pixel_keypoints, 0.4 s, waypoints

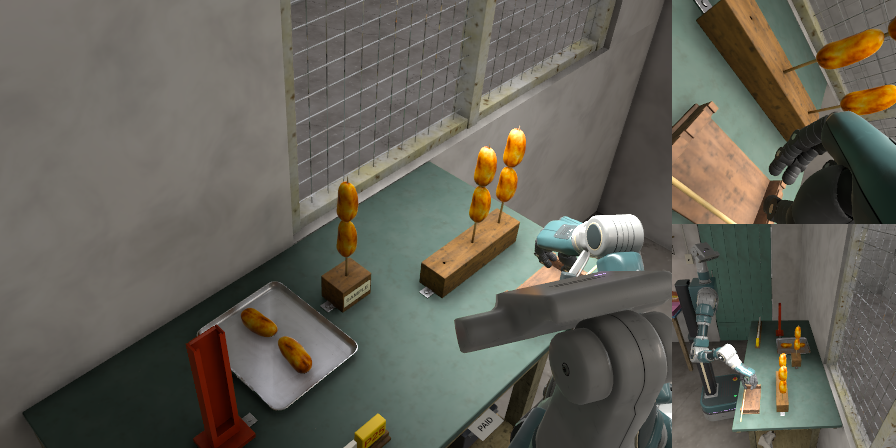R 431 78 1382, 28 51 81, -69 -49 54, 17, tips 15 31 124, 24 63 125, 6 63 125, -10 40 66, -21 39 59. Base. Camera 1930, 0 -74 -67

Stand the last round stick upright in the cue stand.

R748517530741589516727577514t500500500i500500501m500500500r500500500l500501499 B500500500
